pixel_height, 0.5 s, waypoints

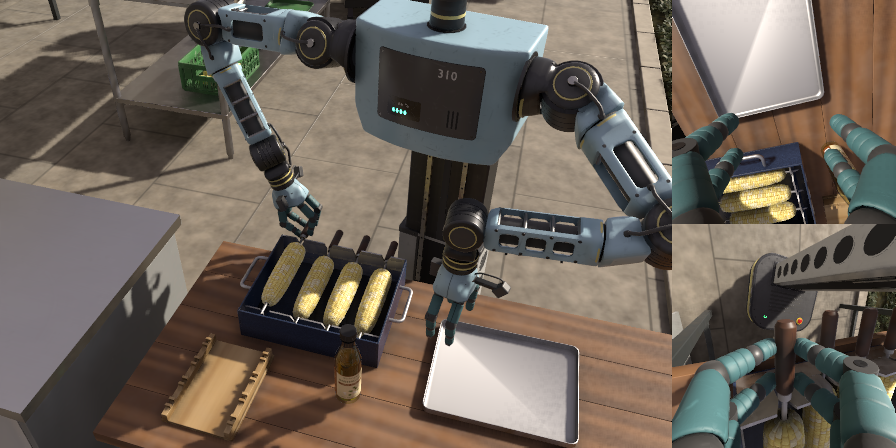R -79 994 1196, 37 92 -8, 89 -38 -27, 11, tips 19 -13 130, 19 15 130, -19 15 130, -19 -13 131. L 205 877 793, 0 100 0, -52 0 -86, 80, tips 19 48 131, 19 -48 131, -19 -48 131, -19 48 131. Base. Camera 1068, 0 64 77, 100 1 0

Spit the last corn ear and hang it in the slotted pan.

R306234047499500501489t500523488i500460470m500460470r500540470 L450316191500500500501t500500500i500500500m500500500r500500500 B500500500
